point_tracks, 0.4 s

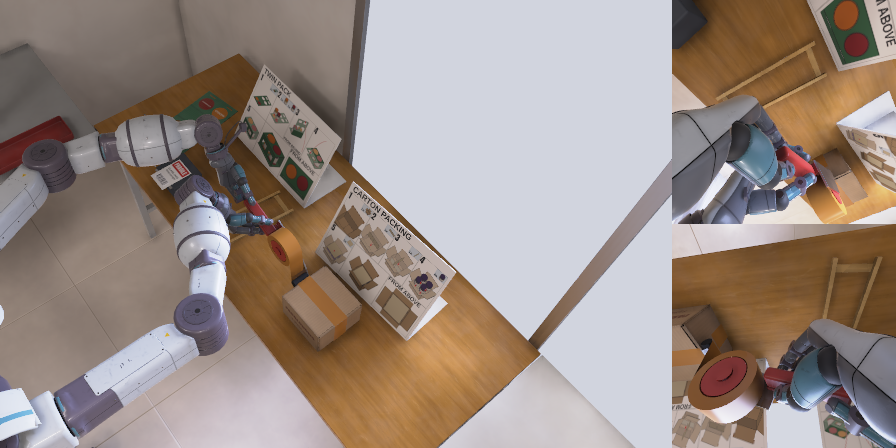R -215 2 1932, 97 11 22, -24 37 90, 16, tips 21 39 153, 30 76 154, 6 75 154. L -263 -66 1941, 57 82 -10, 28 -30 -91, 6, tips 21 -38 153, 24 -74 155, 9 -56 78. Base. Camera 1828, 5 -54 -84
0: (224.9, 219.3, 1.905)
1: (265.4, 221.4, 1.916)
2: (263.7, 225.7, 1.948)
3: (0.021, 0.039, 0.153)
4: (0.030, 0.076, 0.154)
5: (0.006, 0.075, 0.154)
10: (227.4, 169.7, 1.953)
11: (249.6, 200.0, 1.929)
12: (248.3, 202.8, 1.953)
13: (0.021, -0.038, 0.153)
14: (0.024, -0.074, 0.155)
15: (0.009, -0.056, 0.078)
base: (0.000, 0.000, 0.000)

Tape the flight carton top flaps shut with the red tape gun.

0: (225.4, 219.7, 1.905)
1: (265.6, 222.6, 1.921)
2: (264.7, 225.1, 1.939)
3: (0.019, 0.071, 0.140)
4: (0.029, 0.055, 0.146)
5: (0.006, 0.067, 0.151)
10: (228.1, 170.2, 1.953)
11: (250.0, 200.9, 1.932)
12: (249.0, 203.1, 1.950)
13: (0.031, -0.072, 0.140)
14: (0.030, -0.043, 0.142)
